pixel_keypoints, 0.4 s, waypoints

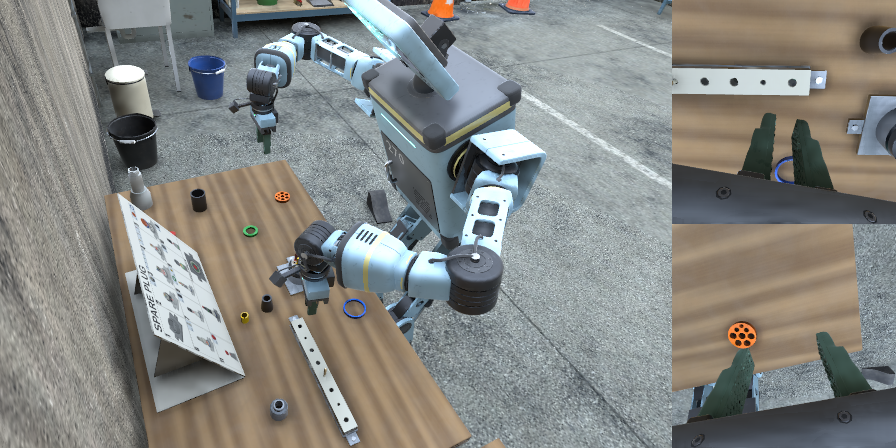R -231 -254 1421, -8 73 67, -41 -64 65, 58. L -59 191 1043, -9 74 67, -24 -67 70, 17. Base. Camera 954, 8 -74 -67

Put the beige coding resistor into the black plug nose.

R426329500 L491654426483689435490714430 B500500500
